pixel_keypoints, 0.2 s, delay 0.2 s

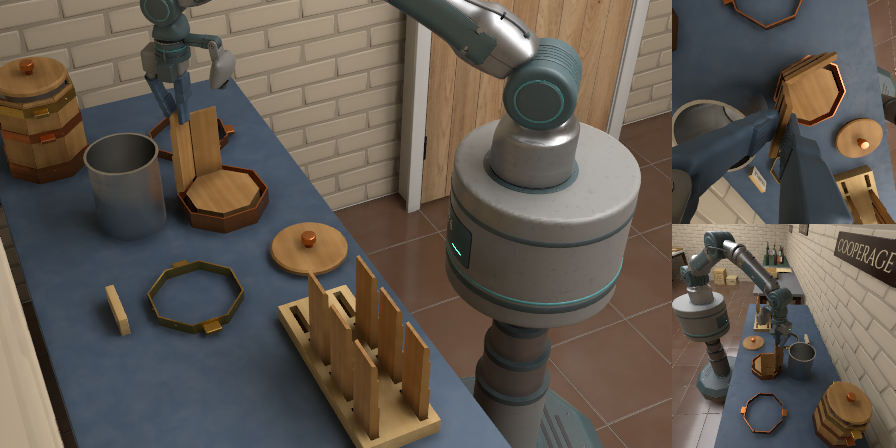R -312 -218 1884, 1 79 61, 96 16 -23, 8. Base. Camera 1247, -1 -77 -63

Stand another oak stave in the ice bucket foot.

R337254506340332505349334506 B500500500
